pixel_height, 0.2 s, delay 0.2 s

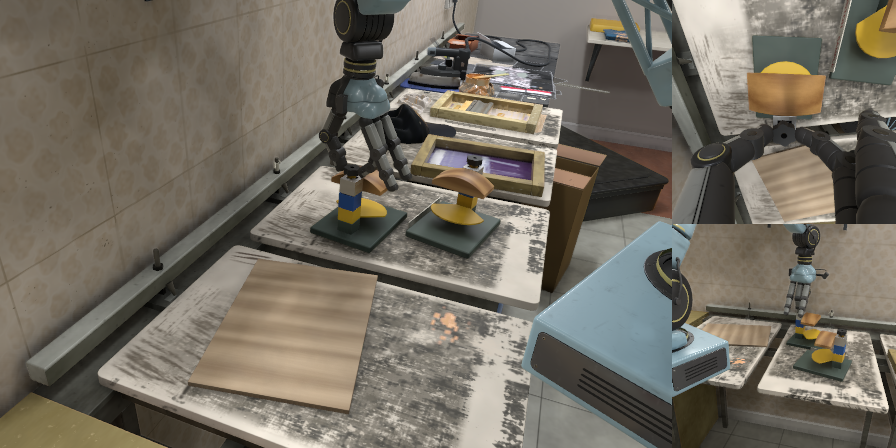R 52 432 1005, -1 100 0, 85 1 -52, 26, tips 0 -25 176, 30 103 174, 0 24 178, -30 103 174. Camera 600, 2 49 87, 100 -4 0

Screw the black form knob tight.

R351163167500541499502t500499500i500500500m500501500r500499500
